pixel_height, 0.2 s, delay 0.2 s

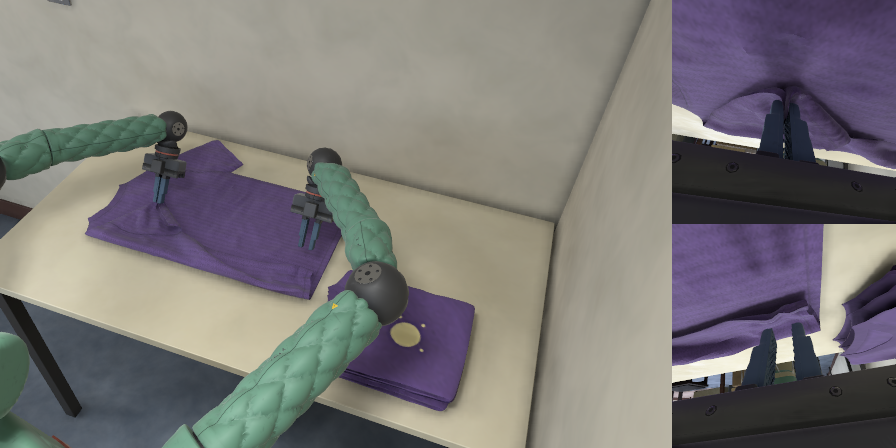R -44 1113 1041, -20 82 -54, 94 0 -34, 18. L -475 1156 1246, -20 81 -56, 94 0 -34, 4. Base. Camera 1192, 2 71 71, 100 -3 0

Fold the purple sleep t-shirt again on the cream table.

R306243079 L156196038501501500496
